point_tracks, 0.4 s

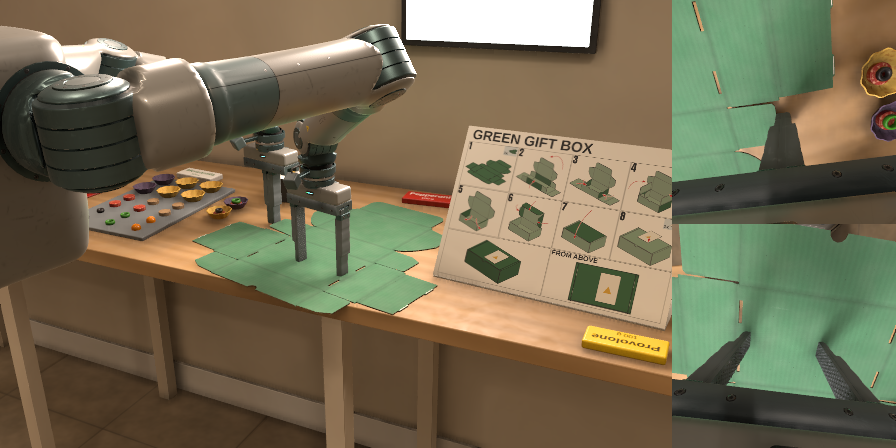R -30 75 1483, 3 93 37, -76 -22 62, 99. L -142 -15 1706, 2 93 37, -76 -22 61, 0. Base. Camera 633, -3 -93 -37
0: (318.0, 204.1, 1.438)
1: (343.0, 268.4, 1.446)
2: (298.5, 253.2, 1.519)
10: (270.1, 166.3, 1.661)
11: (269.9, 215.4, 1.712)
12: (276.1, 217.3, 1.700)
base: (0.000, 0.000, 0.000)

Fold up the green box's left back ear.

0: (317.6, 208.4, 1.442)
1: (342.5, 272.6, 1.449)
2: (297.9, 257.3, 1.523)
10: (278.8, 148.3, 1.625)
11: (278.6, 199.1, 1.676)
12: (285.0, 200.9, 1.663)
